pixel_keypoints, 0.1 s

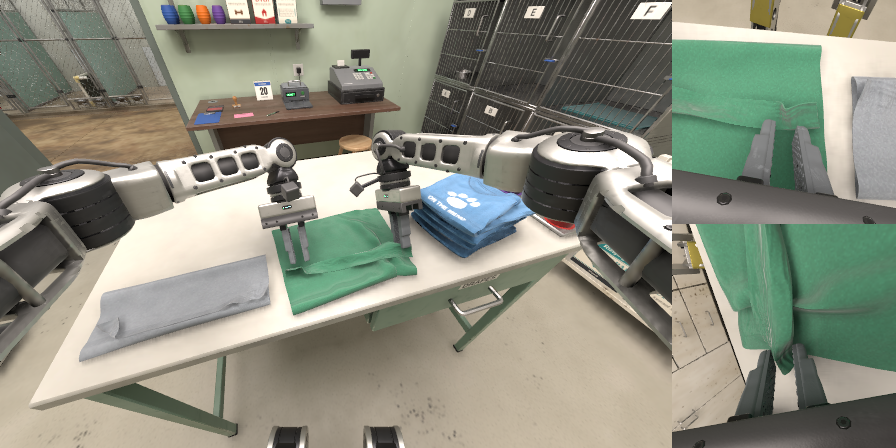R 149 38 506, 17 97 18, -27 -13 95, 18. L -78 68 475, 19 97 13, -98 20 -6, 18. Base. Head 0 43. Camera 1241, 0 -73 -68

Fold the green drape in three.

R556436509565516526557510523 L449455504452540515469535515 B500500500 E500499
